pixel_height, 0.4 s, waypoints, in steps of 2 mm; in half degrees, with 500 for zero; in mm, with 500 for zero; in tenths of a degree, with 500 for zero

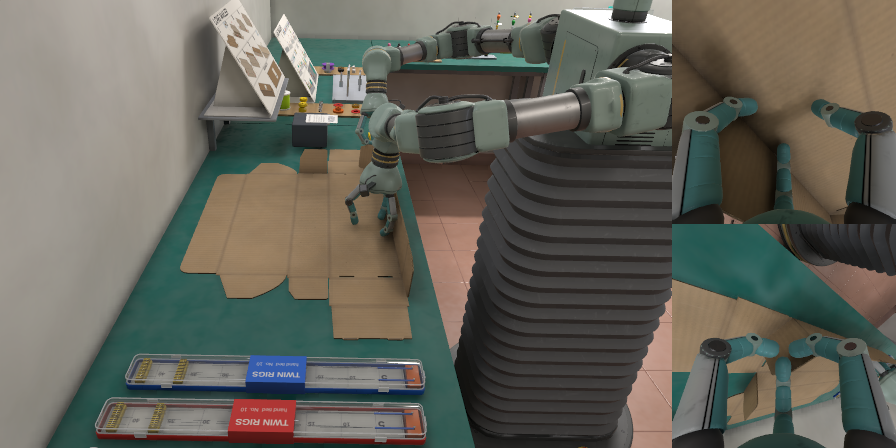R 124 567 1414, 1 90 -43, 2 -43 -90, 13, tips 0 -15 133, 13 7 132, -12 6 132. L 102 616 1075, -10 100 0, -100 -10 -1, 69, tips 0 43 145, 38 -20 146, -36 -21 146. Base. Camera 1436, 1 50 86, 100 -2 0

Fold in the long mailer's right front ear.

R369151437500500500502t500500499i500500500m497502501 L373225404500500501505t500500500i498492501m497497501 B500500500
